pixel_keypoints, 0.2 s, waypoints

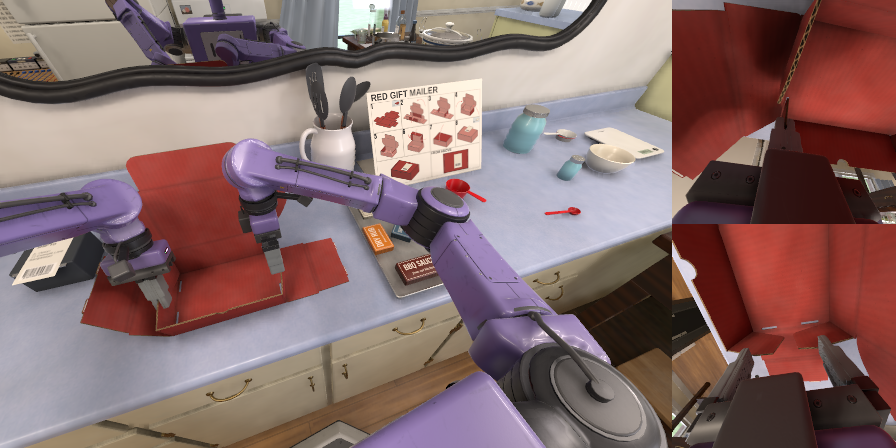R -139 60 578, 4 77 64, -31 -60 74, 93. L -353 155 526, 10 88 47, 95 -22 21, 2. Base. Camera 555, 0 -69 -72

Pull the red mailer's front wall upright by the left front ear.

R428485516443574523435518521 L299539508341606514313617501 B500500500
